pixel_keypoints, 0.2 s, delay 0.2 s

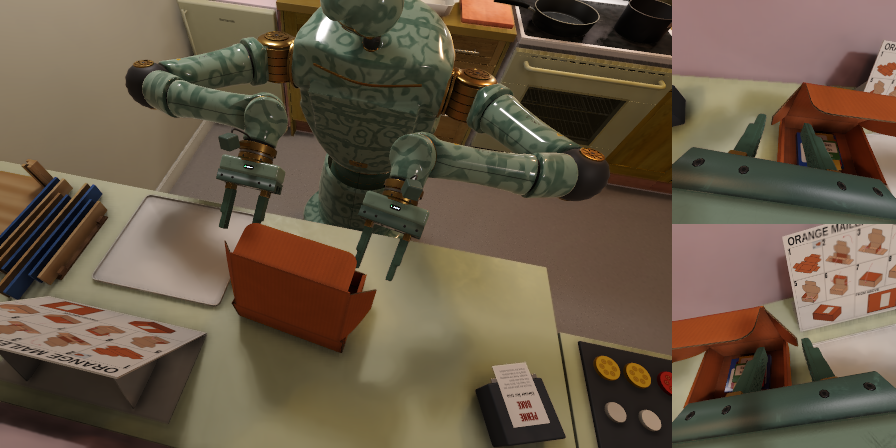R -178 3 627, -23 97 -2, -97 -22 10, 49. L 66 75 586, -36 93 -4, -91 -34 23, 49. Base. Camera 711, 4 -57 -82

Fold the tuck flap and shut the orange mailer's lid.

R406436497411537497375527492 L560505490514588493552613487 B500500500
